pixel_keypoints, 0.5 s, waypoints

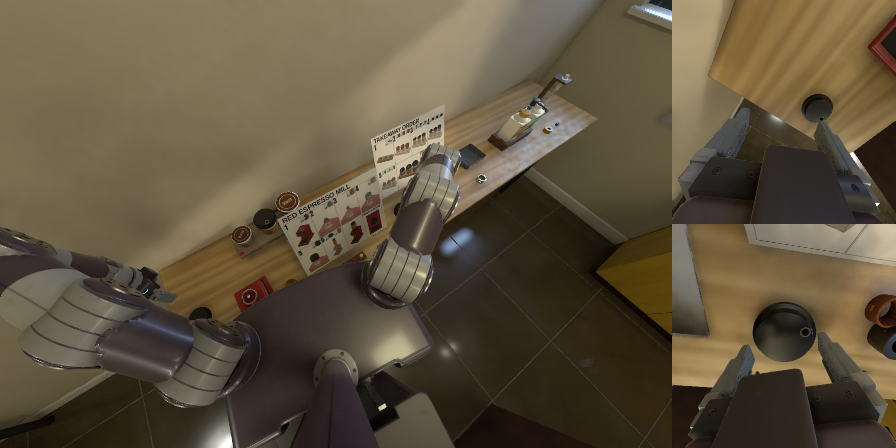R 331 -78 1034, 0 46 89, 65 -68 35, 92. L -586 218 750, 0 45 89, 84 48 -24, 94. Base. Camera 933, 0 -45 -89

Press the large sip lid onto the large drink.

R576454520563487519574465518 L297584500 B500500500
